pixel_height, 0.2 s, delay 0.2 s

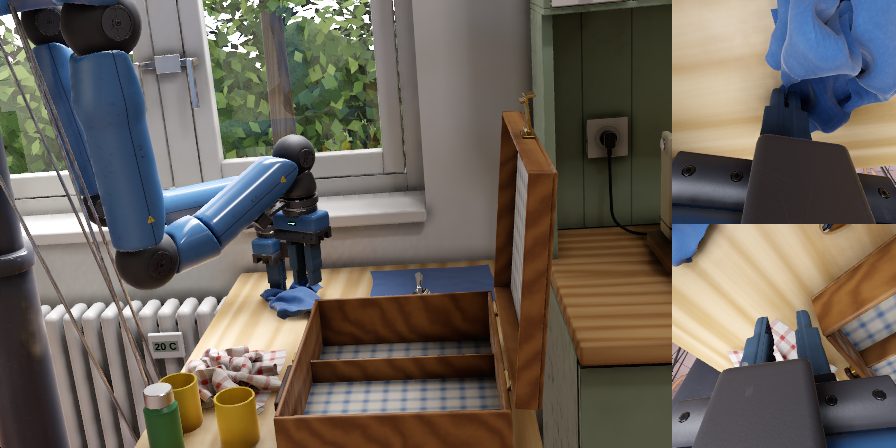R -103 531 1478, 0 100 0, 81 0 -59, 24. L -185 645 1731, 0 100 0, -44 0 -90, 2. Base. Camera 659, -3 28 96, 100 10 0

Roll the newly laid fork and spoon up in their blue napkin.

R306275128 L277290011500500501503 B500500500
